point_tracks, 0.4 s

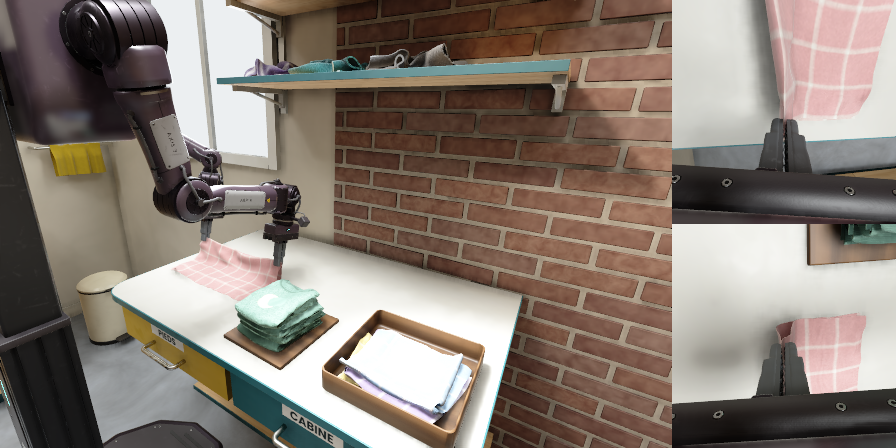R -179 117 1056, -14 98 14, -54 4 -84, 2. L -477 49 1244, -13 98 14, -54 5 -84, 2. Base. Camera 530, 1 -95 -32
0: (281.8, 222.9, 1.039)
1: (279.7, 260.4, 1.065)
2: (274.8, 261.4, 1.047)
10: (206.9, 204.0, 1.227)
11: (201.7, 236.8, 1.235)
12: (206.9, 236.3, 1.254)
base: (0.000, 0.000, 0.000)

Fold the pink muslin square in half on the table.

0: (289.8, 232.6, 1.079)
1: (286.3, 268.9, 1.100)
2: (282.2, 269.7, 1.083)
10: (216.2, 213.3, 1.268)
11: (210.0, 244.9, 1.273)
12: (214.5, 244.5, 1.289)
